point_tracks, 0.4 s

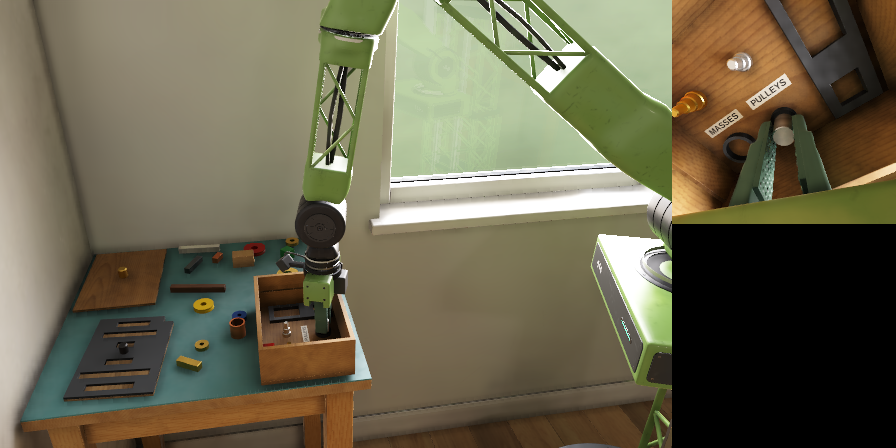R -25 202 1066, 0 89 45, 18 -45 88, 19. Base. Camera 681, 0 -89 -45
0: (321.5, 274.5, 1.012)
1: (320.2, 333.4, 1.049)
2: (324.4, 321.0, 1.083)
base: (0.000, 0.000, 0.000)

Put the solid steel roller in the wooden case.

0: (321.6, 275.6, 1.013)
1: (320.8, 332.8, 1.054)
2: (323.9, 323.5, 1.080)
